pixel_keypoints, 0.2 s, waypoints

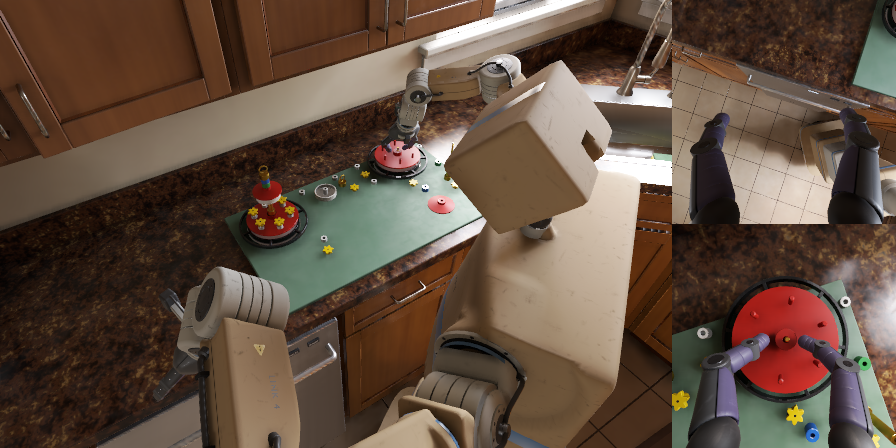R 199 -247 1428, -4 30 95, 98 -15 9, 33, tips 0 -26 146, 0 24 146. L -214 209 687, -33 43 84, 63 -56 53, 126, tips 0 75 146, 0 -74 147. Base. Camera 917, -4 -71 -70

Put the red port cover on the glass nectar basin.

R560358479545388482564386480t500498501i500502500 L369676499398651499324753499 B500500500
